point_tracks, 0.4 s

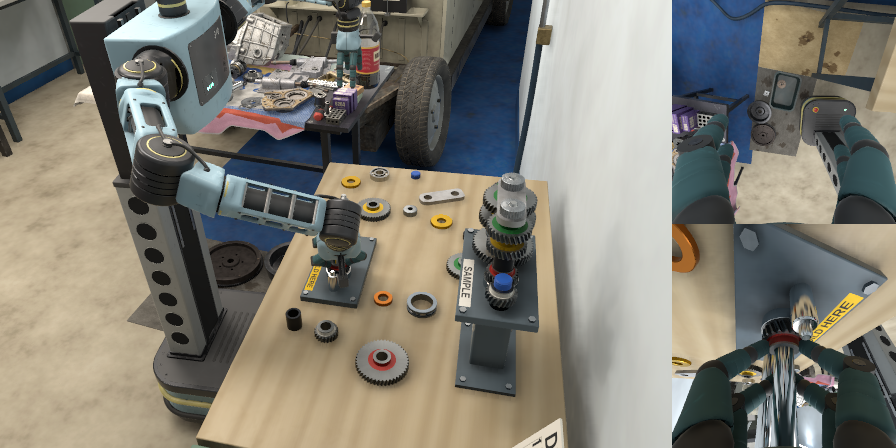R 3 62 1197, -2 29 96, -99 10 -5, 27, tips 18 -21 130, 19 22 129, -19 7 126, -19 -5 126. L 41 -435 1686, 5 80 60, -19 60 -78, 112, tips 19 66 131, 19 -66 131, -19 -66 131, -19 66 131. Base. Camera 828, -5 -80 -60
0: (338.0, 237.6, 1.082)
1: (347.7, 251.8, 1.198)
2: (325.3, 254.1, 1.196)
3: (0.018, -0.021, 0.130)
4: (0.019, 0.022, 0.129)
5: (-0.019, 0.007, 0.126)
6: (-0.019, -0.005, 0.126)
10: (347.6, 32.5, 1.614)
11: (345.2, 82.8, 1.635)
12: (352.7, 64.9, 1.738)
13: (0.019, 0.066, 0.131)
14: (0.019, -0.066, 0.131)
15: (-0.019, -0.066, 0.131)
16: (-0.019, 0.066, 0.131)
base: (0.000, 0.000, 0.000)

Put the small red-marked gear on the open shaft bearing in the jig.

0: (338.2, 235.2, 1.077)
1: (348.8, 248.9, 1.194)
2: (323.7, 251.5, 1.191)
3: (0.019, -0.026, 0.132)
4: (0.019, 0.026, 0.131)
5: (-0.019, 0.026, 0.131)
6: (-0.019, -0.026, 0.131)
10: (353.5, 46.0, 1.579)
11: (351.7, 95.0, 1.611)
12: (357.5, 80.0, 1.692)
13: (0.019, 0.046, 0.131)
14: (0.019, -0.048, 0.131)
15: (-0.019, -0.048, 0.131)
16: (-0.019, 0.048, 0.131)
